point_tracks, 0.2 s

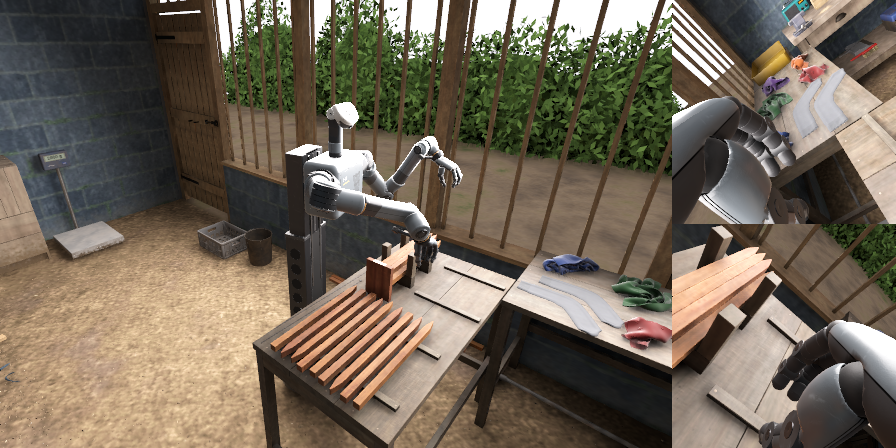R 337 143 1502, 1 90 44, 62 -35 71, 32, tips 17 23 124, 26 71 124, 6 71 124, -15 71 121. L 552 -194 1867, 15 93 32, -77 -9 63, 32, tips 17 -23 123, 26 -71 125, 6 -71 124, -15 -72 121. Base. Camera 1815, 0 -90 -44
0: (423.8, 232.1, 1.450)
1: (417.9, 262.1, 1.484)
2: (424.0, 256.6, 1.521)
3: (0.017, 0.023, 0.124)
4: (0.026, 0.071, 0.124)
5: (0.006, 0.071, 0.124)
6: (-0.015, 0.071, 0.121)
10: (446.8, 158.9, 1.828)
11: (443.0, 183.1, 1.883)
12: (453.3, 183.4, 1.851)
13: (0.017, -0.023, 0.123)
14: (0.026, -0.071, 0.125)
15: (0.006, -0.071, 0.124)
16: (-0.015, -0.072, 0.121)
base: (0.000, 0.000, 0.000)

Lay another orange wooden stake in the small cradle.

0: (420.8, 238.0, 1.408)
1: (413.2, 268.0, 1.447)
2: (422.6, 263.7, 1.474)
5: (0.006, 0.071, 0.125)
6: (-0.014, 0.071, 0.121)
10: (446.7, 158.9, 1.828)
11: (443.0, 183.1, 1.883)
12: (453.3, 183.4, 1.851)
13: (0.017, -0.022, 0.123)
14: (0.025, -0.071, 0.125)
